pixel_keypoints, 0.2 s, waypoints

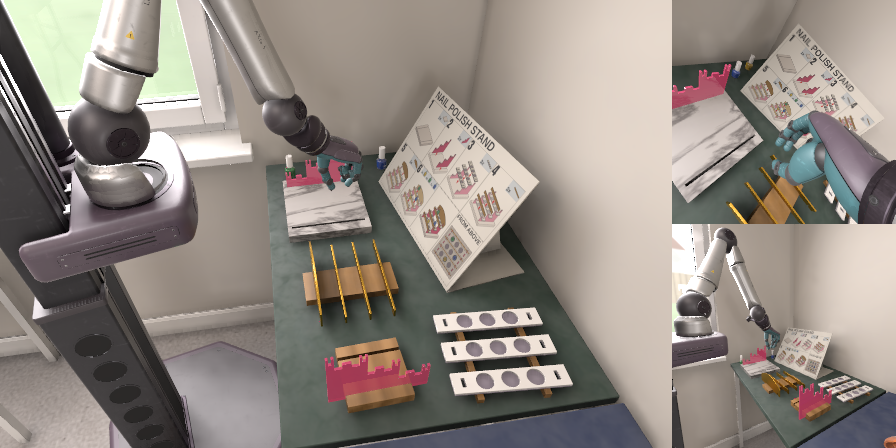R 6 -91 990, 3 73 68, 86 -37 36, 20, tips 15 29 124, 24 64 125, 6 64 125, -10 40 66, -21 39 59. Base. Camera 1544, -3 -75 -67

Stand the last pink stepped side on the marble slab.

R504392440497467449513464438t500499500i500501500m500500500r500500500l500500499 B500500500
